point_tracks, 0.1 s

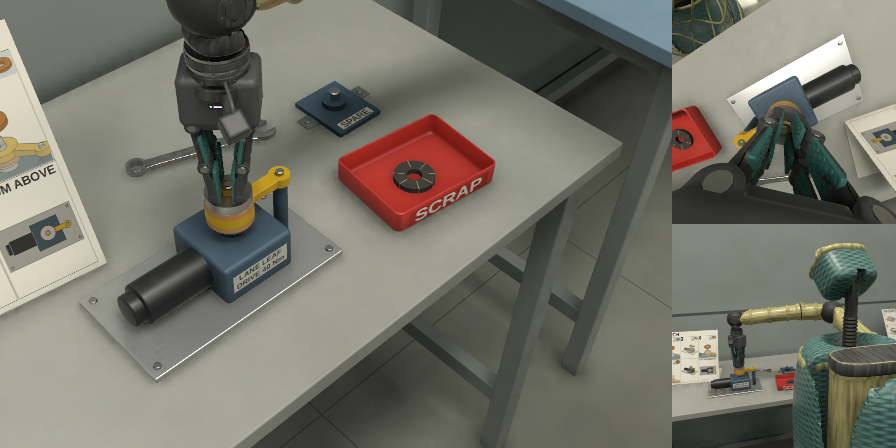R -119 -52 987, -2 70 71, -100 -2 -1, 13. Camera 818, 2 -70 -71
0: (219.1, 86.3, 0.902)
1: (241.5, 175.8, 0.987)
2: (211.4, 175.1, 0.987)

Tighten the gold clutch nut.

0: (218.0, 86.4, 0.902)
1: (233.4, 177.8, 0.985)
2: (217.6, 172.0, 0.991)
